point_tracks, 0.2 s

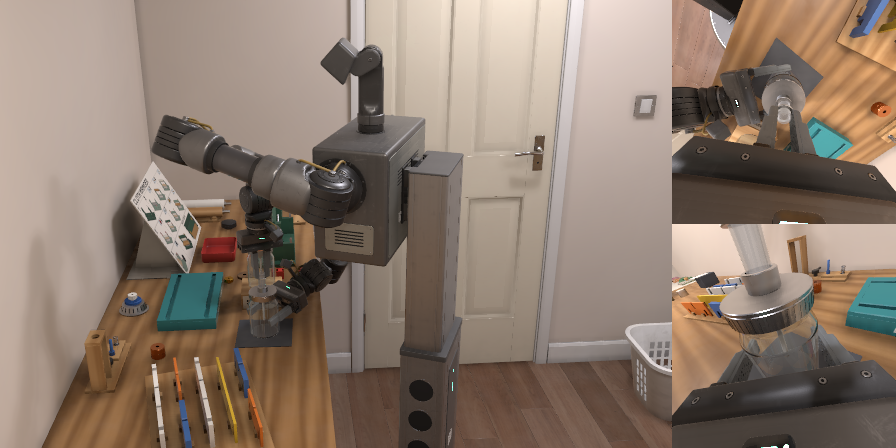R -200 246 2002, -68 48 -55, -71 -25 66, 79. L -197 128 1961, 1 93 36, -91 16 -38, 18. Base. Camera 1016, -1 -93 -37
0: (292.6, 290.8, 2.068)
1: (272.9, 320.8, 1.969)
2: (249.2, 308.5, 2.035)
10: (258.2, 229.1, 1.917)
11: (253.6, 272.7, 1.954)
12: (267.2, 270.0, 1.968)
base: (0.000, 0.000, 0.000)

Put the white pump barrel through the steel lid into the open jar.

0: (292.5, 290.8, 2.068)
1: (271.8, 320.3, 1.972)
2: (250.0, 309.1, 2.032)
10: (258.2, 230.9, 1.919)
11: (254.8, 274.7, 1.954)
12: (266.1, 271.5, 1.972)
